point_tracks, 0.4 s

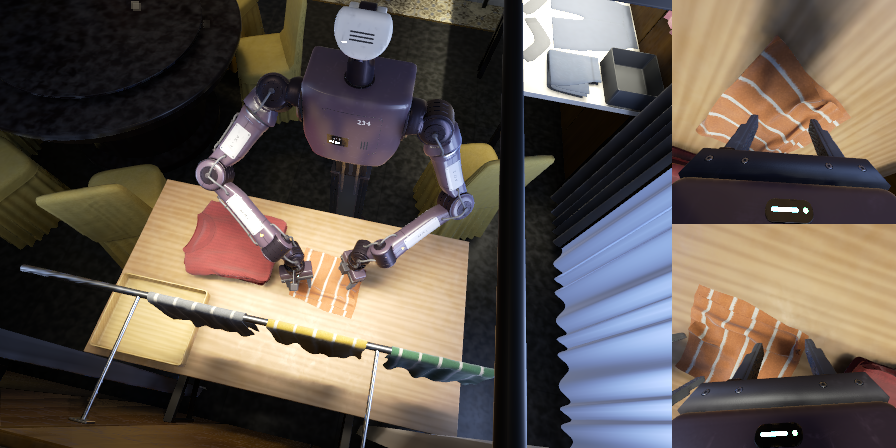R -131 224 1421, 5 62 78, -99 15 -5, 59. L 36 199 1465, -26 51 82, 35 84 -41, 72. Base. Camera 2265, 4 -45 -89
0: (294.4, 267.1, 1.327)
1: (309.6, 282.9, 1.423)
2: (288.0, 286.3, 1.419)
10: (354.1, 262.5, 1.366)
11: (349.0, 287.4, 1.446)
12: (340.2, 265.2, 1.484)
base: (0.000, 0.000, 0.000)

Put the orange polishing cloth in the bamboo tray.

0: (300.2, 274.6, 1.325)
1: (315.2, 289.1, 1.424)
2: (292.1, 289.8, 1.425)
10: (353.4, 255.0, 1.384)
11: (350.7, 279.3, 1.468)
12: (336.6, 259.8, 1.495)
